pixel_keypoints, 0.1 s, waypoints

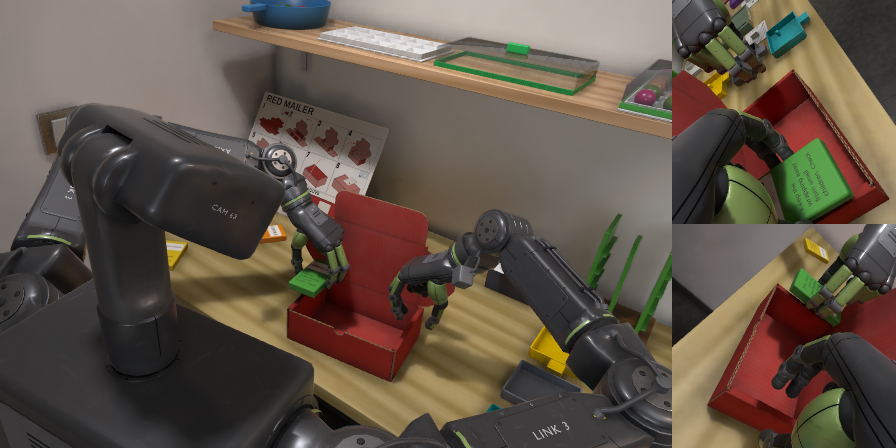R 136 157 916, -6 86 50, -84 -31 44, 36, tips 15 21 125, 24 72 125, 6 73 125, -10 40 66, -22 39 60. L -37 96 1012, -5 86 50, -86 -29 41, 53, tips 15 -9 124, 23 -77 125, 6 -77 125, -10 -42 56, -22 -42 51. Base. Camera 715, 6 -86 -50

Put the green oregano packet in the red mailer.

R588549500594646498562625501t500500499i500500501m500500500r500500499l500500500 L504505484486581481515595489t501487499i500505499m500507498r500500500l501501501 B499499500
